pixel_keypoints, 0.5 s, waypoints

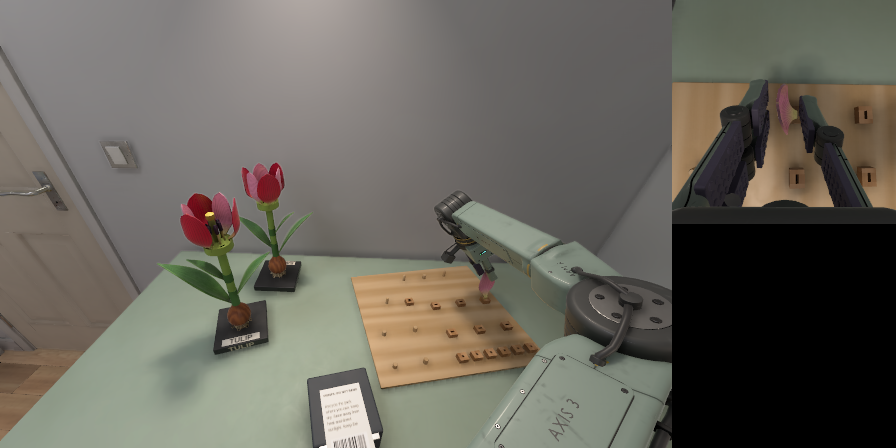R 425 133 707, 58 68 44, 13 46 -88, 24. Base. Head 14 31. Camera 590, 0 -85 -52

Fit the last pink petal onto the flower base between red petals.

R638536512646569512656583513 E499500
